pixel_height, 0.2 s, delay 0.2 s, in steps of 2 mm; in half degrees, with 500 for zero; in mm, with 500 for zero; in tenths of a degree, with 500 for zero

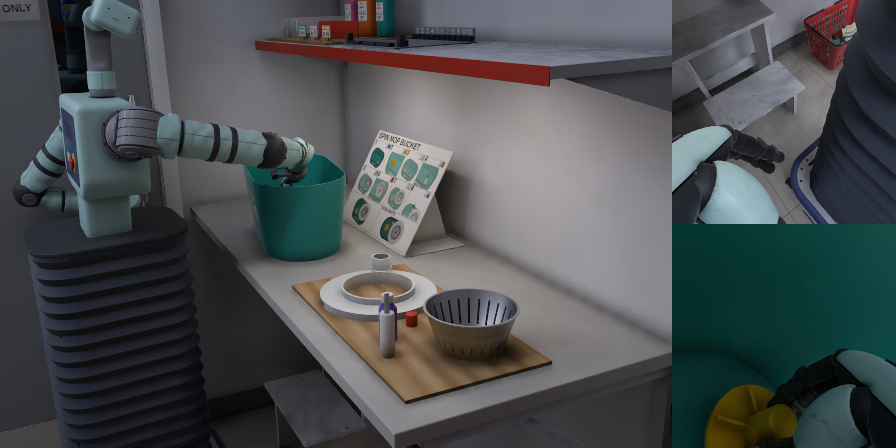R -168 571 2056, 0 100 0, -34 0 94, 18, tips 12 24 104, 19 55 105, 5 55 105. L -628 731 2011, -32 77 -56, -85 -49 -19, 81, tips 13 10 103, 18 -89 104, 3 -90 105. Base. Camera 1501, -1 29 96, 100 5 0

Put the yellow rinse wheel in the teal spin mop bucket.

R288206464497500499485t501516495i499492498m500493497 L139267385500500500500 B500500500
